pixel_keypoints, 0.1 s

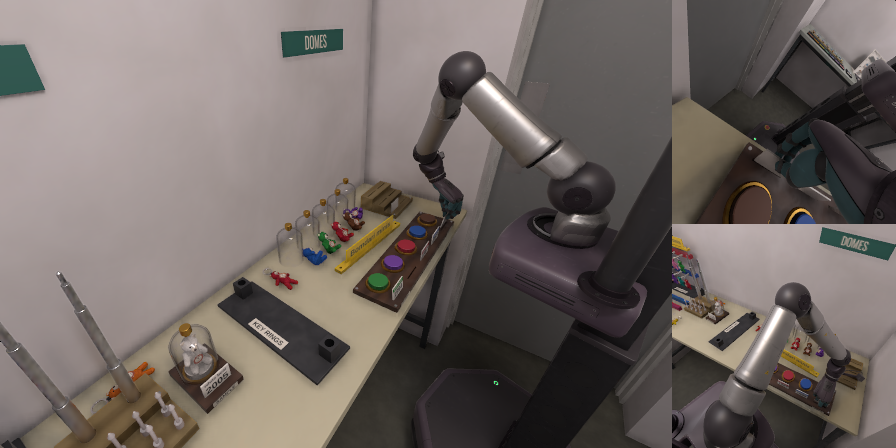R 389 -34 1136, -3 84 55, 84 32 -44, 0, tips 15 42 123, 24 53 125, 6 53 125, -10 43 56, -22 42 51. Base. Camera 1499, 0 -84 -54

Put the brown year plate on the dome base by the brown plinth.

R611439508605485504611486503t508545468i493474485m497475483r500500500l500500500
